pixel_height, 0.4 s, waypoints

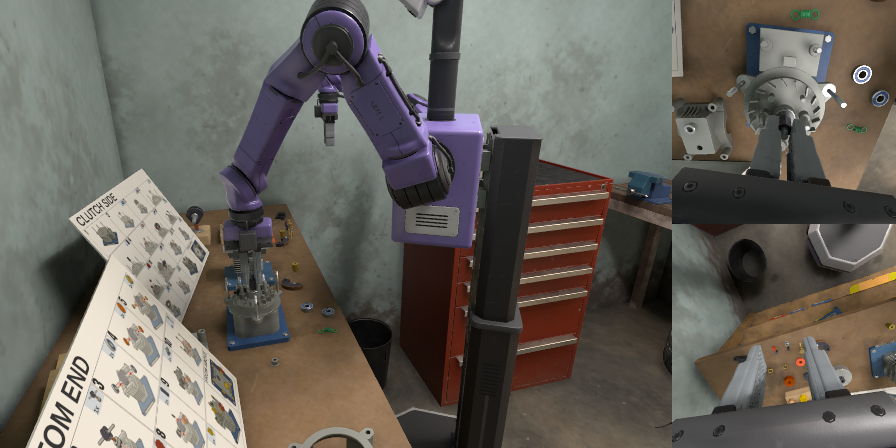R -25 216 1394, 0 100 0, 12 0 -99, 42. L -182 404 790, 0 100 0, 99 0 17, 13. Base. Camera 534, 0 34 94, 100 1 0

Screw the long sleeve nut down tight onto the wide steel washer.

R328140318 L251275130500533500487 B500500500
